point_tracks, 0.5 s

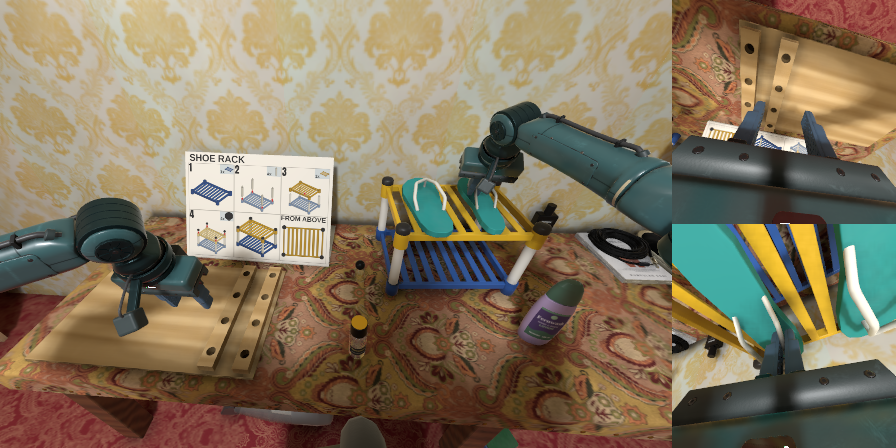R 334 -83 658, 12 43 89, -96 -17 21, 5. L -260 136 486, 2 62 79, -100 -4 6, 50. Base. Camera 564, 0 -80 -60
0: (493.3, 156.6, 0.551)
1: (478.8, 189.5, 0.655)
2: (467.9, 188.1, 0.660)
10: (152.5, 266.2, 0.391)
11: (170.5, 298.0, 0.488)
12: (208.3, 300.3, 0.484)
base: (0.000, 0.000, 0.000)

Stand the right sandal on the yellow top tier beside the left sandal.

0: (492.5, 158.0, 0.553)
1: (483.9, 191.3, 0.655)
2: (462.0, 188.4, 0.665)
10: (152.4, 266.2, 0.391)
11: (170.5, 298.0, 0.488)
12: (208.2, 300.3, 0.484)
